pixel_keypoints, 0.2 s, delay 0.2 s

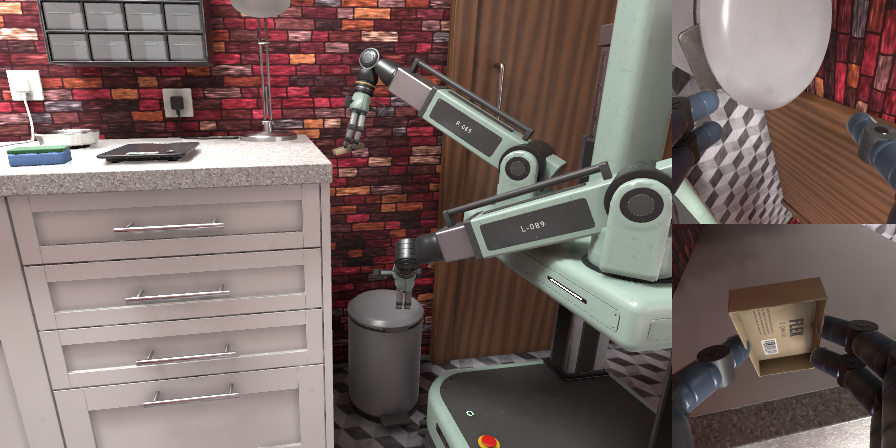R 37 -233 1258, -28 96 8, 13 12 -98, 42, tips 0 -32 145, 12 29 147, -12 26 146. L 192 183 1244, 8 46 88, 6 -89 46, 85, tips 0 52 146, 12 -50 147, -12 -50 147. Camera 1039, -1 -96 -29

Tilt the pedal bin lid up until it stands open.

R523345511510404505513404517t500510498i500489498m500495499 L566595512564587512564644509t500501500i500500500m500500500
